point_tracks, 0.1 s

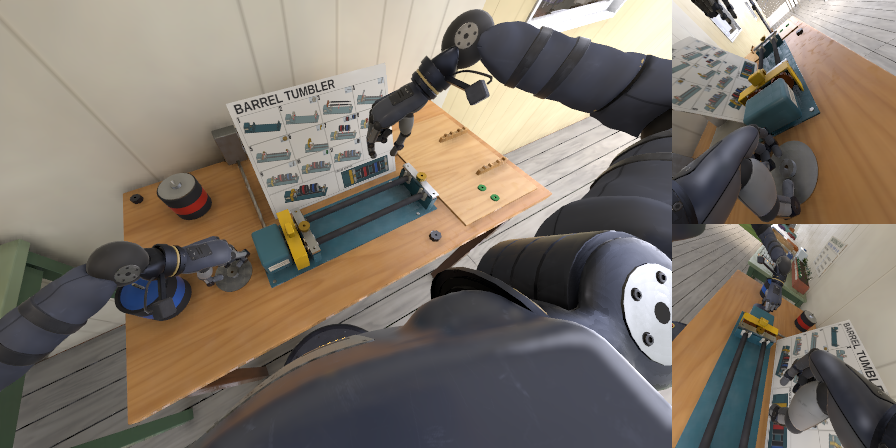R 108 -163 507, 0 52 85, -99 14 -8, 17, tips 15 24 125, 16 69 126, 7 43 74, -9 40 66, -21 39 59. L -260 119 557, 0 52 85, -77 55 -34, 22, tips 17 -21 107, 17 -72 107, 7 -44 74, -10 -40 66, -21 -40 59. Base. Camera 1387, 0 -52 -85
0: (394.7, 98.0, 0.405)
1: (390.7, 149.9, 0.509)
2: (374.7, 151.8, 0.505)
3: (0.015, 0.024, 0.125)
4: (0.016, 0.069, 0.126)
5: (0.007, 0.043, 0.074)
6: (-0.009, 0.040, 0.066)
7: (-0.021, 0.039, 0.059)
10: (207.2, 250.5, 0.455)
11: (222.6, 276.0, 0.550)
12: (238.2, 265.6, 0.564)
13: (0.017, -0.021, 0.107)
14: (0.017, -0.072, 0.107)
15: (0.007, -0.044, 0.074)
16: (-0.010, -0.040, 0.066)
17: (-0.021, -0.040, 0.059)
base: (0.000, 0.000, 0.000)

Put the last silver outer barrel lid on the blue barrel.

0: (394.7, 97.9, 0.404)
1: (390.7, 149.9, 0.508)
2: (374.6, 151.8, 0.505)
3: (0.015, 0.023, 0.125)
6: (-0.009, 0.041, 0.066)
10: (209.8, 252.5, 0.465)
11: (224.6, 277.3, 0.559)
12: (239.7, 267.0, 0.574)
13: (0.016, -0.021, 0.106)
14: (0.016, -0.072, 0.107)
